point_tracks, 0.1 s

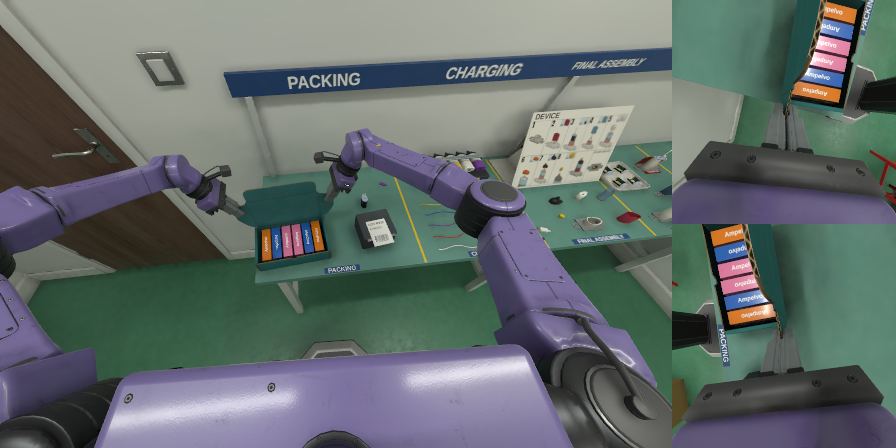R -22 -90 746, -41 57 71, -20 -82 53, 2. L -311 -40 715, 42 42 81, 20 82 -53, 6. Base. Camera 743, 0 -55 -84
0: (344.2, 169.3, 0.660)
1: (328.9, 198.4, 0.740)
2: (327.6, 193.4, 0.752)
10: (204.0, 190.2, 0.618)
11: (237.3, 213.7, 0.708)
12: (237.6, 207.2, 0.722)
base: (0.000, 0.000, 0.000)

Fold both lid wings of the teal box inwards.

0: (343.5, 173.0, 0.656)
1: (327.6, 200.1, 0.740)
2: (327.1, 195.4, 0.751)
10: (203.9, 193.0, 0.611)
11: (237.7, 213.9, 0.707)
12: (237.1, 209.0, 0.717)
